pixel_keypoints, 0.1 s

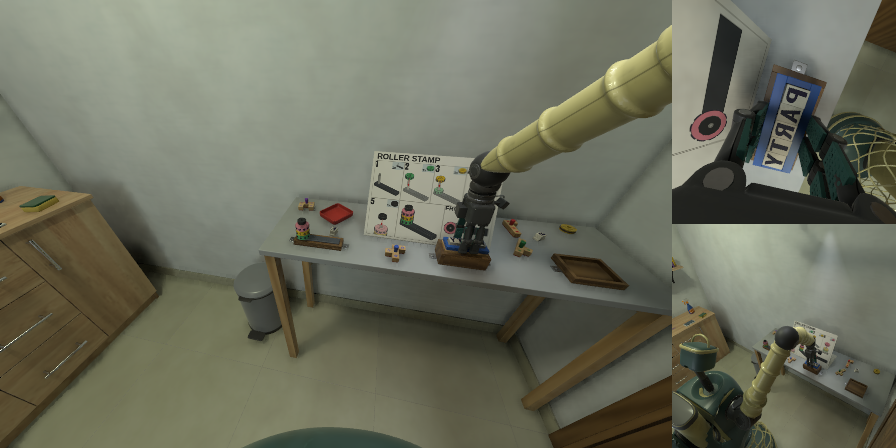R 396 54 682, 8 82 57, -18 57 -80, 50. Camera 1316, 0 -81 -58

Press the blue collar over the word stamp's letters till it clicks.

R639474501625515495630534508
